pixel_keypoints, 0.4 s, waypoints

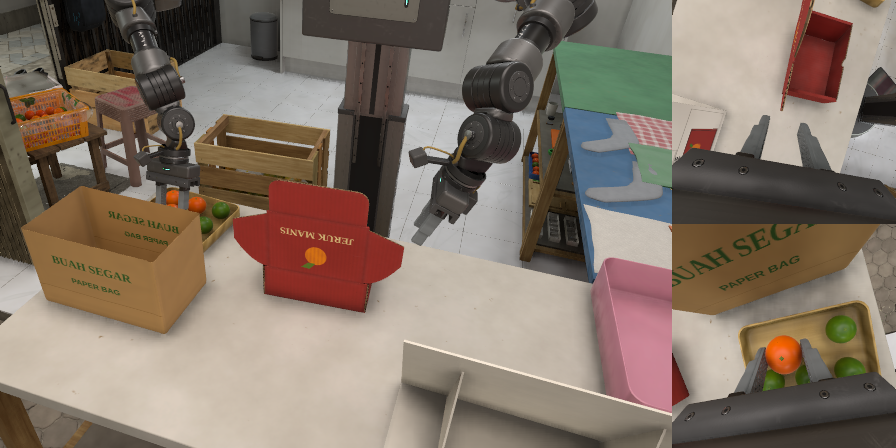R -376 -23 1191, -13 96 26, -93 -20 30, 45. L 152 10 936, -42 69 59, 21 -56 80, 40. Base. Camera 1533, 6 -82 -57

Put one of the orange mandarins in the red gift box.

R343392492351475492330467492 L620434500 B500500500
